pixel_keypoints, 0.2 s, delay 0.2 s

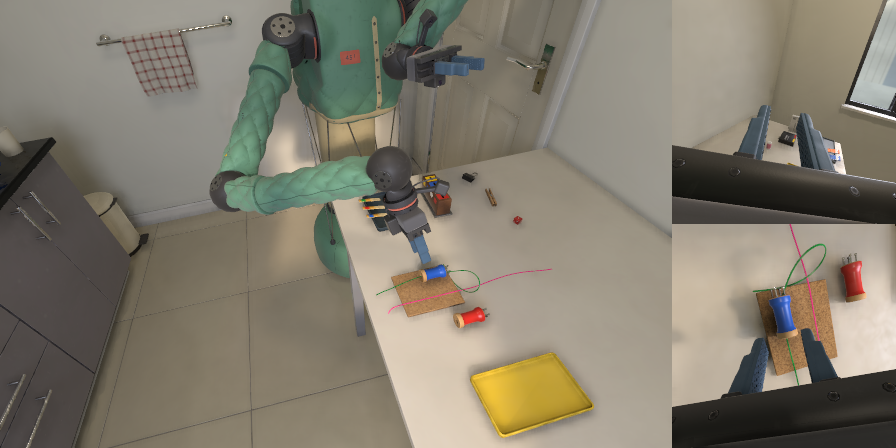R 186 61 741, 40 80 44, 17 41 -90, 38. L 255 -299 639, 49 43 -76, -85 41 -32, 30. Camera 647, -10 -73 -68

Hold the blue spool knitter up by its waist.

R541435469556499473565516471 L588258500622270500641259500
